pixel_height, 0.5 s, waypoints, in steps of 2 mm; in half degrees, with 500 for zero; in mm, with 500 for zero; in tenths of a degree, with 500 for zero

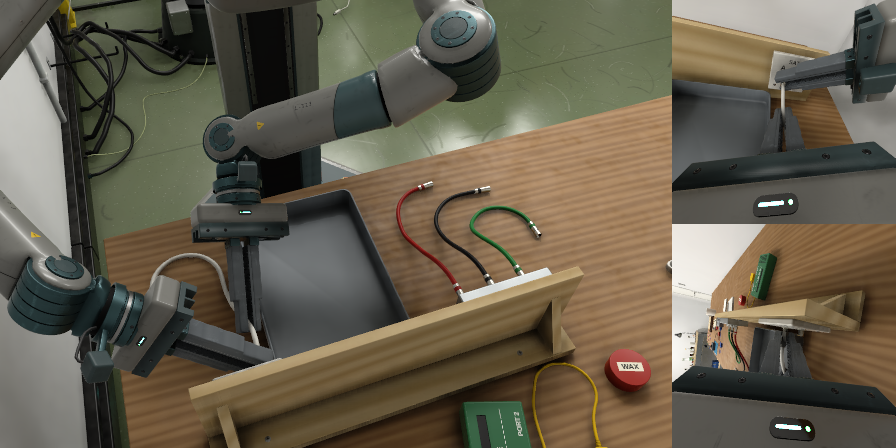R -98 696 341, 82 57 -3, -56 80 -20, 12. L -120 718 409, 10 49 -86, -89 -34 -31, 6. Base. Camera 1578, 0 77 63, 100 0 0

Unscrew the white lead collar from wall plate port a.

R258362441503501486496 L248323430501501500494 B500500500
